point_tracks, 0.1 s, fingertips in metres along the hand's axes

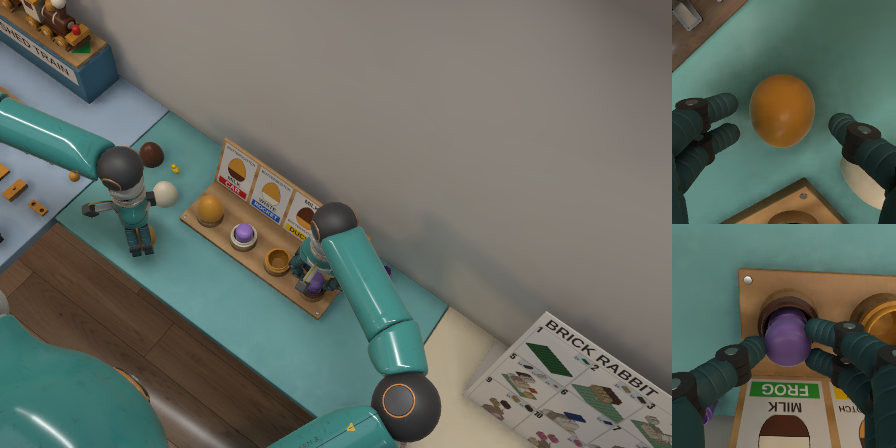R -35 104 1223, -14 44 89, -86 -49 11, 25, tips 0 -20 145, 12 22 146, -12 22 146. L -381 11 1261, -13 43 89, -25 -89 39, 61, tips 0 40 146, 12 -39 146, -12 -39 146. Base. Camera 1216, 13 -43 -89
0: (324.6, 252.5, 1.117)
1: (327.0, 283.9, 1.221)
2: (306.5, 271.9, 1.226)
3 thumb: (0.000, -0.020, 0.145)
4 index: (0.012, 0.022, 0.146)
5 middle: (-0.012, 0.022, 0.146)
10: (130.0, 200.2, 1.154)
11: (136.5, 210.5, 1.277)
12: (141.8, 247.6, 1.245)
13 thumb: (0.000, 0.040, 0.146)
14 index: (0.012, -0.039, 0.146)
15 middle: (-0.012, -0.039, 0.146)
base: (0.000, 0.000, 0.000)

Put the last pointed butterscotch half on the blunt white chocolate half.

0: (323.7, 254.4, 1.123)
1: (322.9, 283.3, 1.228)
2: (309.2, 275.3, 1.232)
3 thumb: (0.000, -0.011, 0.142)
4 index: (0.012, 0.015, 0.145)
5 middle: (-0.012, 0.016, 0.144)
10: (130.9, 204.1, 1.167)
11: (137.7, 215.8, 1.288)
12: (142.5, 248.7, 1.260)
13 thumb: (0.000, 0.035, 0.146)
14 index: (0.012, -0.034, 0.146)
15 middle: (-0.012, -0.034, 0.146)
